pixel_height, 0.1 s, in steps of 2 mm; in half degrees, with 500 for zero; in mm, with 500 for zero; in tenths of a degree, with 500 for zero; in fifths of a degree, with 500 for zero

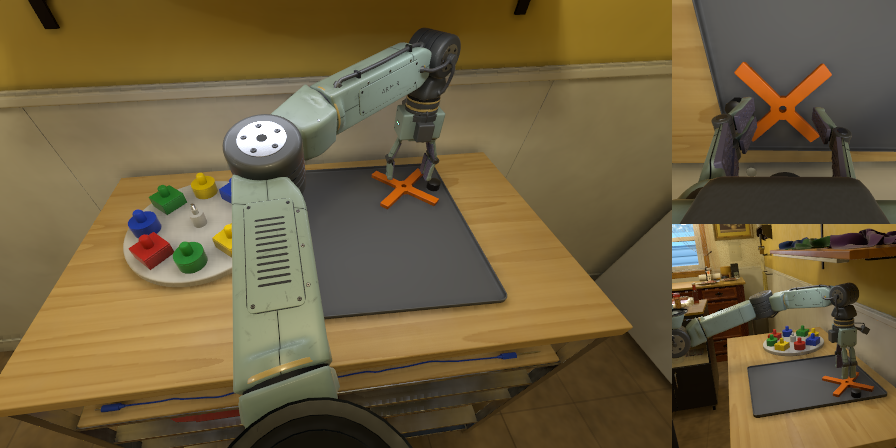R 166 411 576, -1 100 -1, -99 -1 -12, 73. Base. Head -7 45. Camera 1347, 0 71 70, 100 0 0

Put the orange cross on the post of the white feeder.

R410168467501501500500 B500500500
